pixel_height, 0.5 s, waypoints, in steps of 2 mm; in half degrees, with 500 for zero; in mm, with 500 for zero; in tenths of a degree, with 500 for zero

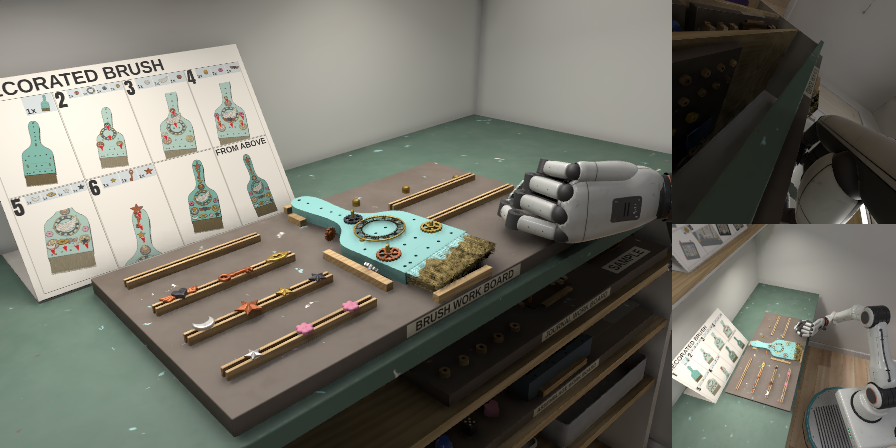R 247 351 854, -64 4 77, -77 0 -64, 8, tips 24 45 155, 25 86 157, 9 64 89, -14 61 79, -31 60 72. Base. Camera 1205, -2 41 91, 100 4 0

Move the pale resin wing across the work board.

R512197427500500500507t500494500i499507500m500499505r500498503l501498503 B500500500
